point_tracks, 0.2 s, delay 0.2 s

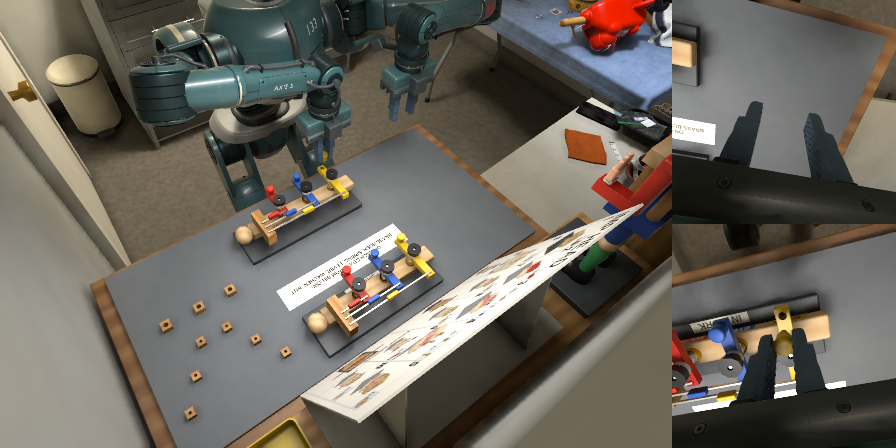R -27 -159 982, -2 60 80, 82 -45 36, 16. L 150 -257 990, -1 59 81, 82 -45 34, 39. Base. Camera 1699, 2 -59 -80
0: (322.8, 110.2, 0.885)
1: (316.3, 156.0, 0.975)
2: (329.4, 149.7, 0.988)
10: (408.6, 64.3, 0.894)
11: (410.6, 106.2, 1.001)
12: (390.6, 115.5, 0.980)
base: (0.000, 0.000, 0.000)

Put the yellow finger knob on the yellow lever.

0: (322.3, 111.0, 0.889)
1: (319.0, 155.0, 0.981)
2: (326.3, 151.5, 0.989)
10: (408.6, 64.2, 0.894)
11: (410.5, 106.2, 1.000)
12: (390.6, 115.4, 0.980)
